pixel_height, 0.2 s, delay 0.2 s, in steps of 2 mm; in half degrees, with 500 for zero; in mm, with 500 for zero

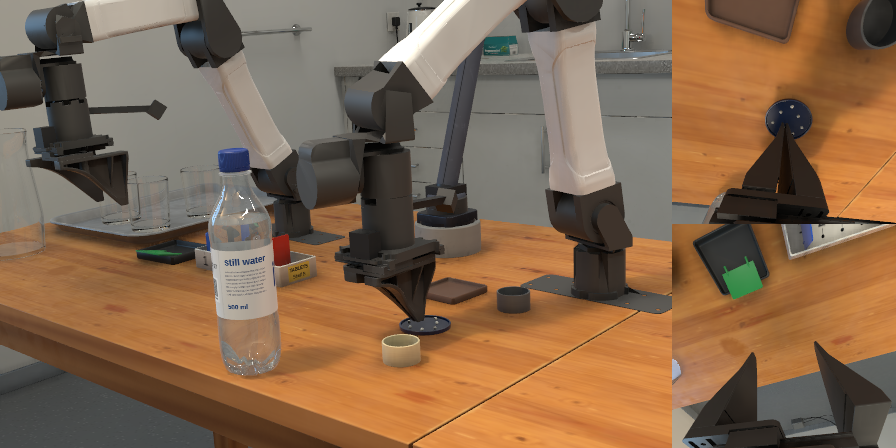R -344 224 1313, 4 100 -2, 65 -4 -76, 75. L 74 332 1013, 0 100 0, 72 0 -69, 2. Camera 1092, -1 21 98, 100 7 0

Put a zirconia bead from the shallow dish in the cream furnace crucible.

L408289400486501514498
